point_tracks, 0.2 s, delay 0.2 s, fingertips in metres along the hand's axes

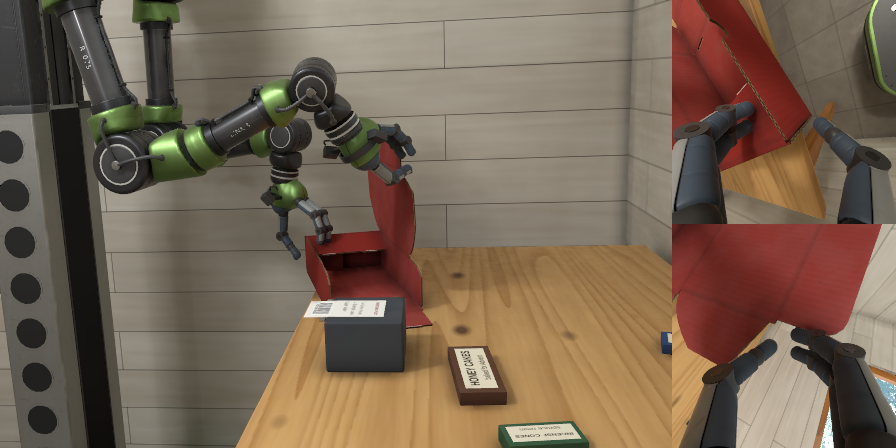R 121 -113 1310, 69 18 70, -4 -96 29, 14, tips 0 -16 145, 12 16 147, -12 14 146. L -57 43 1566, 40 90 -15, -70 41 58, 66, tips 0 42 146, 12 -41 147, -12 -43 147. Base. Camera 1187, -4 -98 -19
0: (358.0, 141.5, 1.226)
1: (403.9, 168.1, 1.305)
2: (402.6, 150.2, 1.315)
3 thumb: (0.000, -0.016, 0.145)
4 index: (0.012, 0.016, 0.147)
5 middle: (-0.012, 0.014, 0.146)
10: (285.7, 192.6, 1.583)
11: (294.2, 251.3, 1.591)
12: (322.0, 235.4, 1.541)
13 thumb: (0.000, 0.042, 0.146)
14 index: (0.012, -0.041, 0.147)
15 middle: (-0.012, -0.043, 0.147)
base: (0.000, 0.000, 0.000)

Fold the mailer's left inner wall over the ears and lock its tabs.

0: (379.3, 136.7, 1.238)
1: (423.6, 163.5, 1.317)
2: (422.2, 145.6, 1.327)
3 thumb: (0.000, -0.016, 0.146)
4 index: (0.012, 0.017, 0.148)
5 middle: (-0.012, 0.014, 0.147)
10: (290.5, 191.6, 1.599)
11: (297.1, 250.1, 1.613)
12: (321.4, 236.1, 1.546)
13 thumb: (0.000, 0.047, 0.146)
14 index: (0.012, -0.045, 0.147)
15 middle: (-0.012, -0.041, 0.147)
